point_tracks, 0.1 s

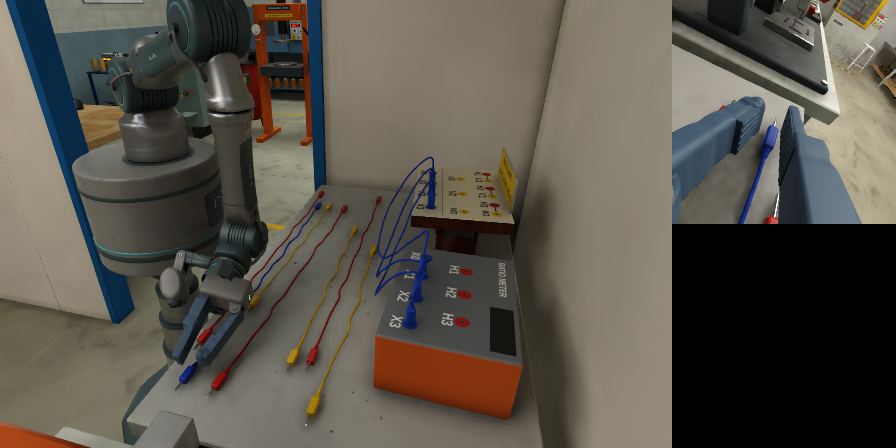R -241 207 671, -24 73 -64, -97 -22 12, 21. Base. Camera 532, -2 -89 -46
0: (215.5, 290.7, 0.748)
1: (195.2, 356.8, 0.669)
2: (171.6, 350.2, 0.673)
base: (0.000, 0.000, 0.000)

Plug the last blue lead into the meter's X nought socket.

0: (215.4, 291.7, 0.748)
1: (195.2, 358.0, 0.669)
2: (171.6, 351.4, 0.674)
